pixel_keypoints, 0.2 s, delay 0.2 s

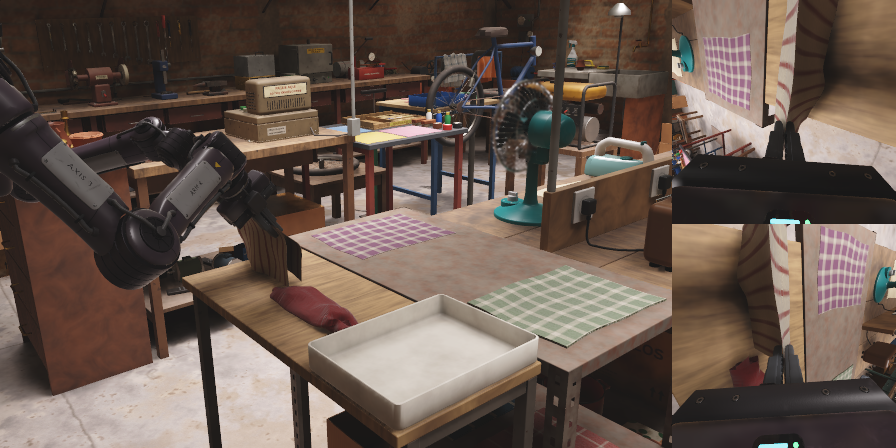R -126 12 1299, 51 63 58, 62 -74 26, 3. L -217 -24 1419, 52 63 57, -62 74 -26, 3. Base. Camera 526, -3 -95 -30

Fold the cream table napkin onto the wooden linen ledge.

R393473497426535498434519498 L360452496393506498398498497 B500500500
